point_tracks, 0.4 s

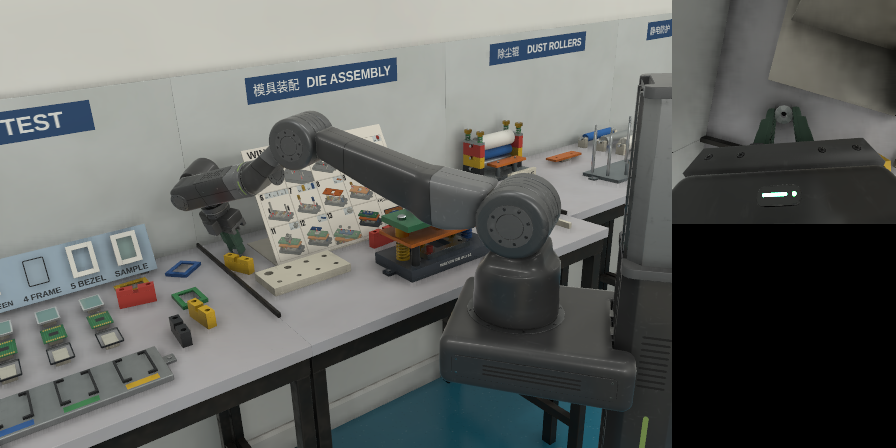R -260 60 1541, 27 77 58, 79 17 -59, 23. Base. Camera 600, -7 -93 -35
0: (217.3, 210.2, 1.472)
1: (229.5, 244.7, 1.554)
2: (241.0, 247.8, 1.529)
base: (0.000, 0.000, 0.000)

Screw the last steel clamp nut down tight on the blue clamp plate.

0: (214.1, 183.7, 1.440)
1: (229.5, 221.0, 1.516)
2: (235.1, 222.2, 1.505)
